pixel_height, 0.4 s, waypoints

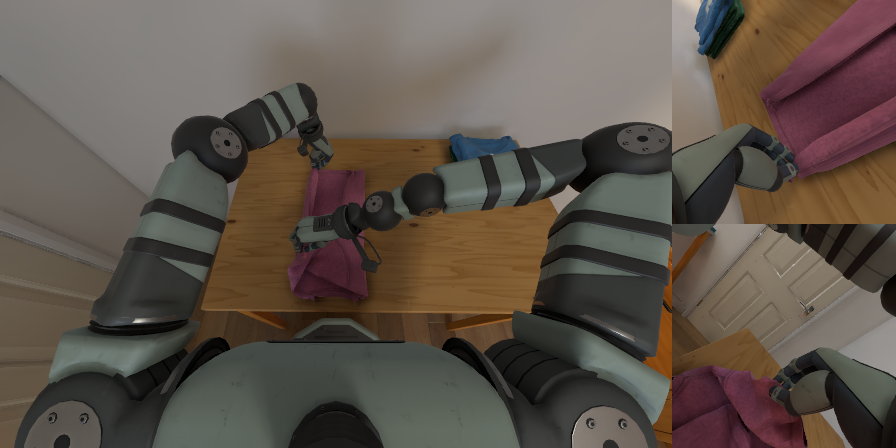R -69 462 201, -32 95 0, -95 -32 2, 0, tips 15 37 102, 18 49 105, 4 49 105, -11 44 103. L -65 515 501, -41 91 -1, -87 -40 -28, 0, tips 14 -36 103, 17 -48 105, 3 -47 104, -11 -43 103. Base. Head 0 60. Camera 562, 0 87 49, 100 0 0

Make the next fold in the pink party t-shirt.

R321252075503491507500t500511495i499490496m500495498r500501500 L320167036499503512500t501486494i500511496m500504498r500500500 B500500500
